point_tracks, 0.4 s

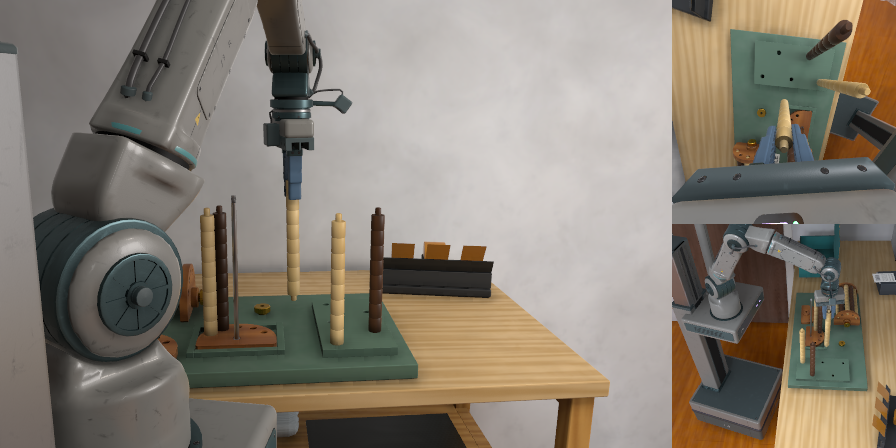R -73 -56 1002, 0 98 22, 30 21 -93, 21. Base. Camera 431, 1 -98 -21
0: (290.7, 117.7, 0.975)
1: (288.8, 188.1, 1.021)
2: (294.5, 192.0, 0.983)
base: (0.000, 0.000, 0.000)

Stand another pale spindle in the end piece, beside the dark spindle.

0: (241.8, 128.7, 0.953)
1: (242.7, 201.3, 0.989)
2: (244.8, 203.6, 0.969)
